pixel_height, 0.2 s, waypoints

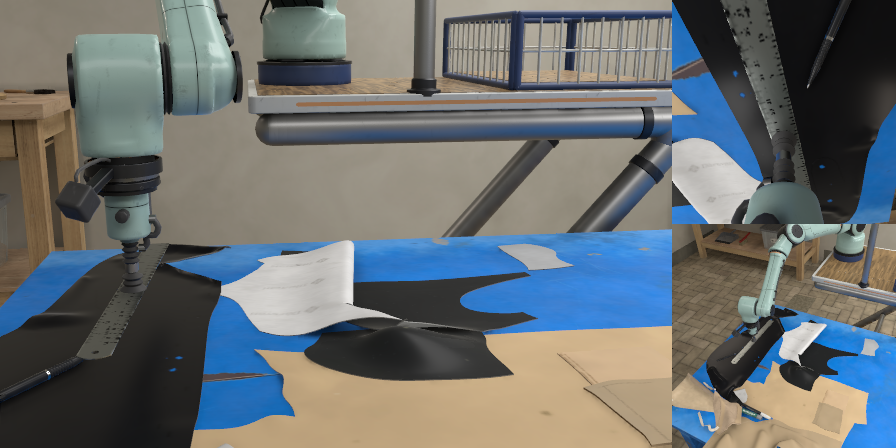R -196 233 697, 0 100 0, -100 0 -7, 0. Camera 290, 0 24 97, 100 1 0

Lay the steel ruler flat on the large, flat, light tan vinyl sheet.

R135288057500501499500
